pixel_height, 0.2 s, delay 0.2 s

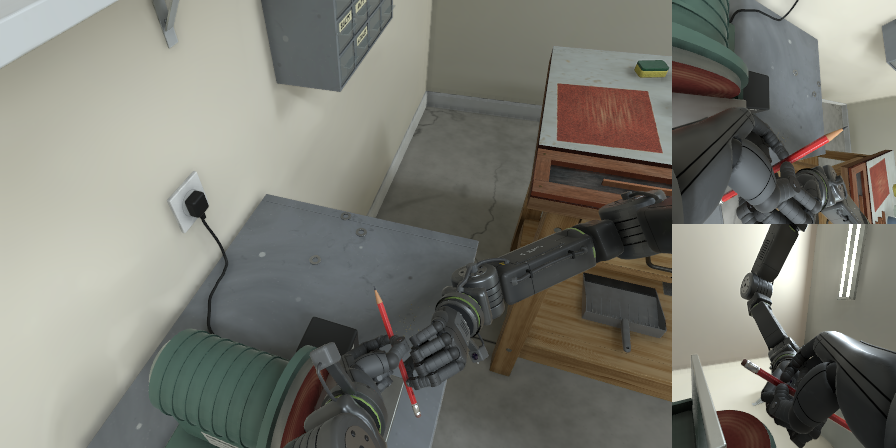R 39 531 238, -88 14 -46, 22 -73 -64, 0, tips 14 32 90, 15 48 92, 6 37 57, -9 35 50, -18 34 45. L 35 497 278, 73 15 67, 54 -72 -43, 0, tips 15 -29 90, 16 -45 92, 5 -37 55, -8 -34 50, -18 -33 45. Camera 719, -6 72 69, 100 8 0

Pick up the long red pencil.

R402381188500500500508t500492500i499507500m500500503r500499502l500500500 L395337222500500500501t500496498i501503497m500500500r499499499l500499499
